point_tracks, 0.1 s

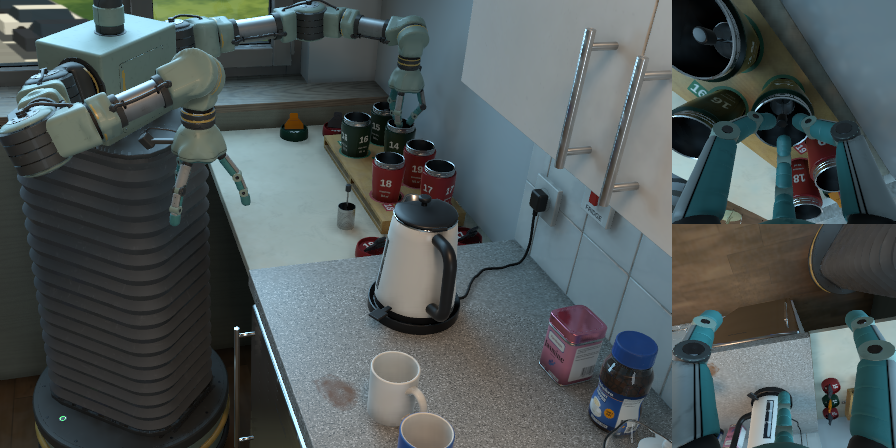R -247 -46 1428, -7 86 51, 40 -45 80, 142, tips 0 -82 147, 71 41 147, -71 41 147. L 180 -282 2117, -6 86 51, 99 -1 14, 23, tips 0 20 146, 17 -10 146, -17 -10 147. Base. Camera 1827, 6 -86 -51
0: (198.0, 137.8, 1.367)
1: (174.5, 217.3, 1.363)
2: (222.4, 180.0, 1.493)
3: (0.000, -0.082, 0.147)
4: (0.071, 0.041, 0.147)
5: (-0.071, 0.041, 0.147)
10: (406.2, 76.8, 2.056)
11: (409.1, 119.1, 2.120)
12: (393.6, 119.0, 2.115)
13: (0.000, 0.020, 0.146)
14: (0.017, -0.010, 0.146)
15: (-0.017, -0.010, 0.147)
base: (0.000, 0.000, 0.000)

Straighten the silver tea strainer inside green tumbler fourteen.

0: (197.9, 138.1, 1.367)
1: (174.6, 217.6, 1.363)
2: (222.4, 180.2, 1.493)
10: (406.1, 76.7, 2.056)
11: (408.8, 119.0, 2.120)
12: (393.8, 118.9, 2.114)
13: (0.000, 0.018, 0.147)
14: (0.015, -0.009, 0.147)
15: (-0.015, -0.009, 0.147)
